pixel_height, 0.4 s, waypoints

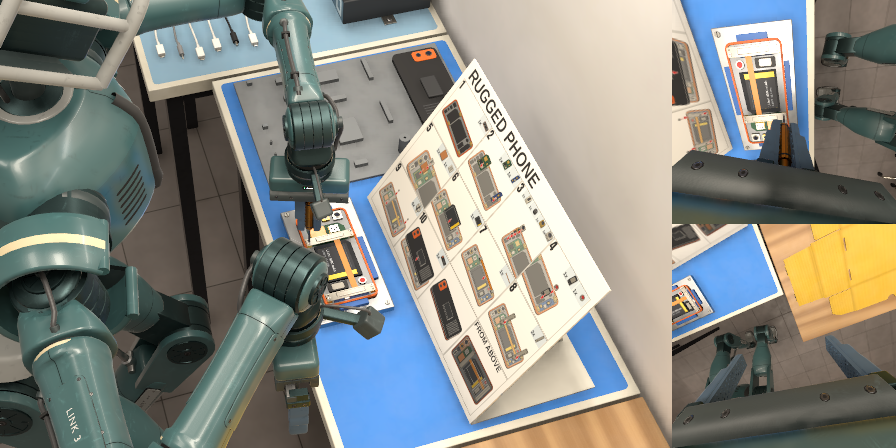R -24 1107 624, 0 100 0, 15 0 -99, 110. L -8 1280 986, 0 100 0, -100 0 2, 12. Base. Camera 1360, 2 79 61, 100 -2 0

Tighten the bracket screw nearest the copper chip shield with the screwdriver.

R291377253 L308220079500611501488
